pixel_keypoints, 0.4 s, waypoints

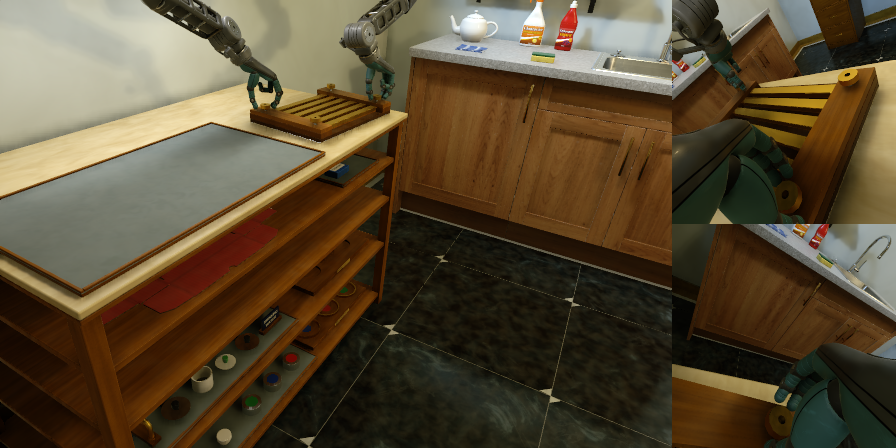R 137 -426 1577, -5 86 51, 82 -25 51, 38, tips 15 20 124, 24 73 125, 6 73 125, -10 40 66. L -214 -359 1427, -4 88 48, -94 12 -31, 39, tips 15 -20 124, 24 -74 125, 7 -73 125, -10 -41 66. Base. Camera 1295, 5 -87 -50

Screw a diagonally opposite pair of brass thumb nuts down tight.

R544251499535308500545305500t499500500i500500500m500501500r500500500 L427258499422321498437318501t500501500i500500500m500500500r500500500 B500500500
